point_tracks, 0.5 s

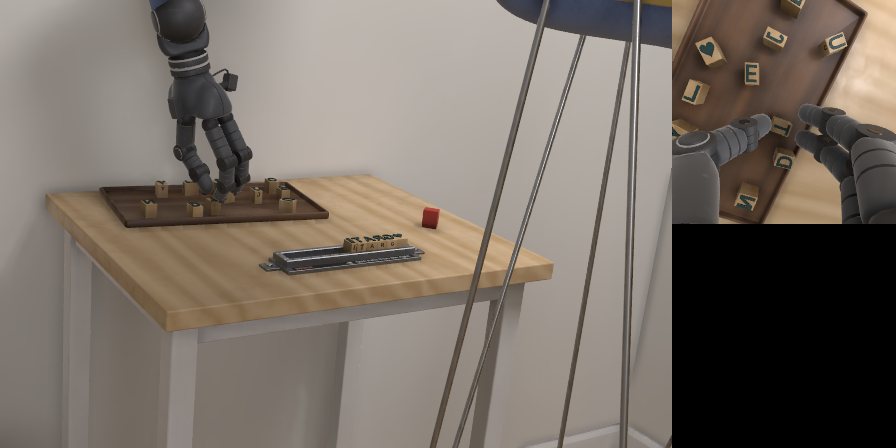R -186 -63 1589, 16 91 38, 74 14 -66, 27, tips 0 -25 176, 15 24 178, -15 24 178. Base. Camera 1273, 9 -95 -29
0: (198.7, 108.8, 1.544)
1: (205.4, 180.6, 1.605)
2: (225.1, 184.2, 1.574)
3: (0.000, -0.025, 0.176)
4: (0.015, 0.024, 0.178)
5: (-0.015, 0.024, 0.178)
base: (0.000, 0.000, 0.000)

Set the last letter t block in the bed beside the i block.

0: (197.8, 120.3, 1.550)
1: (204.4, 191.4, 1.611)
2: (224.2, 195.2, 1.580)
